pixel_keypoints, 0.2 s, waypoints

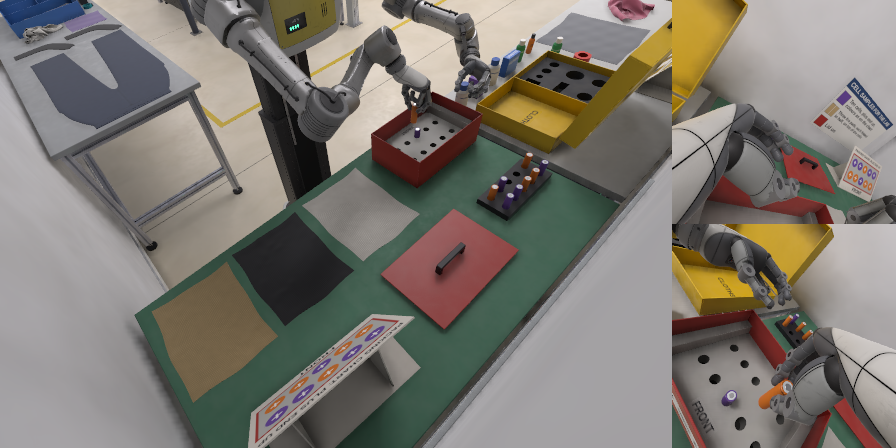R 261 -387 1152, 11 60 79, 91 25 -32, 12, tips 16 35 134, 27 62 136, 6 65 135, -11 47 60. L 417 -434 1129, -60 78 -20, -75 -46 47, 31, tips 15 -27 134, 26 -74 135, 7 -74 135, -11 -44 71. Base. Camera 1727, -11 -60 -79

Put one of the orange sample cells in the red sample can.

R577283518572332515577333518t500517495i498491497m500493497r500500500 L655257482629298492641303496t500500500i500500500m500501500r500500499 B500500500
